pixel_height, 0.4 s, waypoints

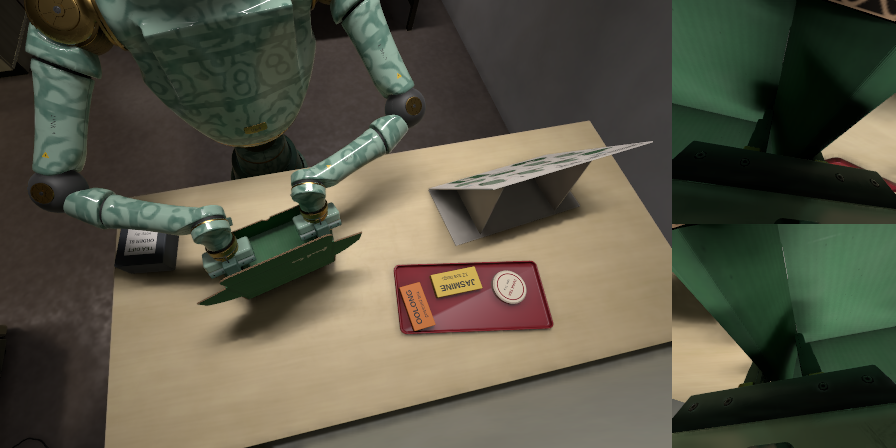R -223 817 180, 17 92 -36, 91 0 42, 31. L -17 824 276, 16 91 -37, 91 1 42, 31. Base. Camera 853, 2 92 38, 100 -2 0

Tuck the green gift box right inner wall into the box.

R236282030502500500499 L330243031501499500499 B500500501
